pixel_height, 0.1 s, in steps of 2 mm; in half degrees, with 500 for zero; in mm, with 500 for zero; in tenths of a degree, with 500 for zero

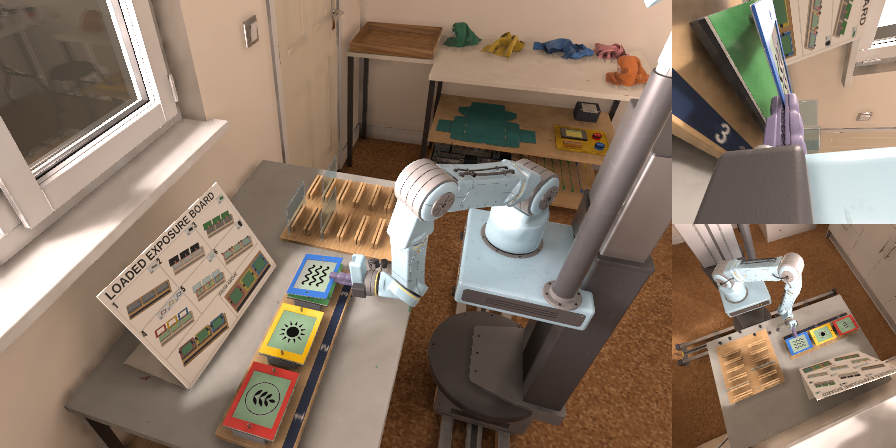R -15 859 788, -95 12 29, -12 -99 4, 2. Base. Camera 1665, -1 65 76, 100 1 0

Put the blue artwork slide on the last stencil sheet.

R334278399500500500498 B500500500
